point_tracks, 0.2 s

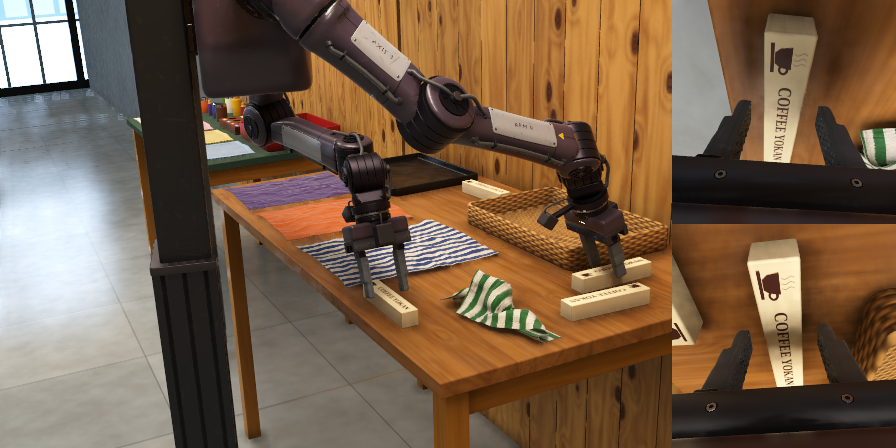R 495 74 1476, 37 83 41, -40 -26 88, 56. L 90 114 1436, 19 98 -2, 92 -17 35, 55. Base. Camera 588, -6 -95 -30
0: (590.0, 208.3, 1.427)
1: (620.4, 269.9, 1.443)
2: (591.5, 257.3, 1.510)
10: (372.8, 220.7, 1.438)
11: (404.5, 282.7, 1.449)
12: (366.3, 291.1, 1.422)
base: (0.000, 0.000, 0.000)

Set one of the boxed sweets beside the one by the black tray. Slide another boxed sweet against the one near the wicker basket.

0: (591.2, 213.1, 1.431)
1: (621.6, 274.4, 1.447)
2: (592.7, 261.7, 1.514)
10: (374.1, 226.3, 1.438)
11: (405.9, 288.3, 1.448)
12: (367.6, 296.8, 1.422)
